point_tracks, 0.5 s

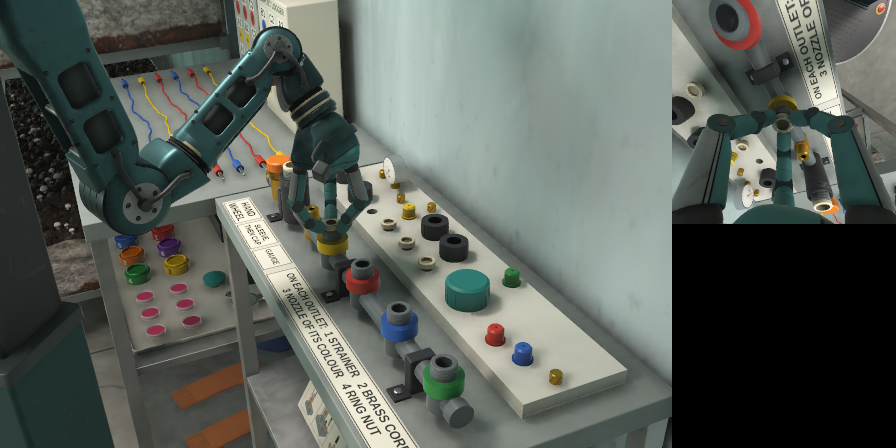R -8 -4 1082, 5 88 48, -84 -22 49, 19, tips 0 -20 150, 15 8 150, -15 8 150. Base. Camera 1468, -5 -87 -48
0: (324.0, 142.2, 1.024)
1: (340.8, 223.4, 1.072)
2: (317.6, 217.4, 1.091)
3: (0.000, -0.020, 0.150)
4: (0.015, 0.008, 0.150)
5: (-0.015, 0.008, 0.150)
base: (0.000, 0.000, 0.000)

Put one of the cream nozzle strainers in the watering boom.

0: (324.6, 142.9, 1.024)
1: (341.5, 224.2, 1.072)
2: (316.8, 217.9, 1.092)
3: (0.000, -0.021, 0.151)
4: (0.016, 0.009, 0.150)
5: (-0.015, 0.009, 0.151)
base: (0.000, 0.000, 0.001)
